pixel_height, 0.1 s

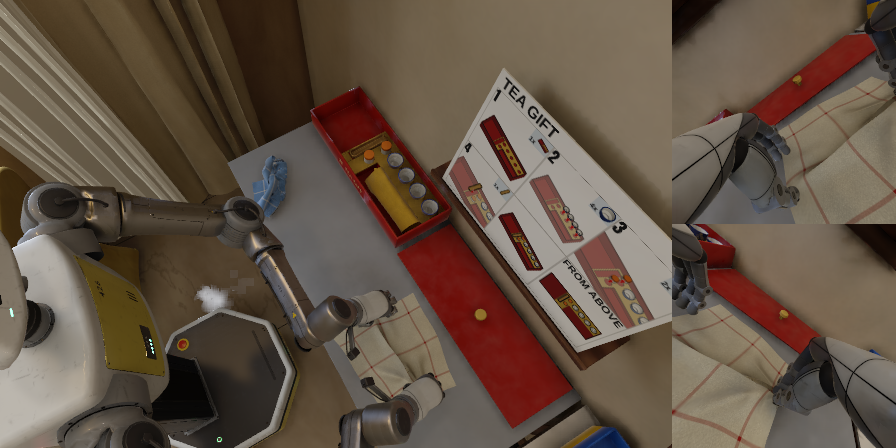R 131 1118 33, 0 100 0, 87 0 49, 0, tips 17 43 135, 23 53 135, 6 54 135, -12 52 132. L 37 1121 211, 0 100 0, -88 0 -48, 47, tips 13 -19 134, 25 -82 135, 6 -81 136, -11 -82 131. Base. Camera 1169, -6 92 39, 100 6 0

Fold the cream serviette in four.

R416389051t502523491i498486494m499495497r500500500 L376318042500500500499t500500500i499500500m500500500r500499500 B500500500
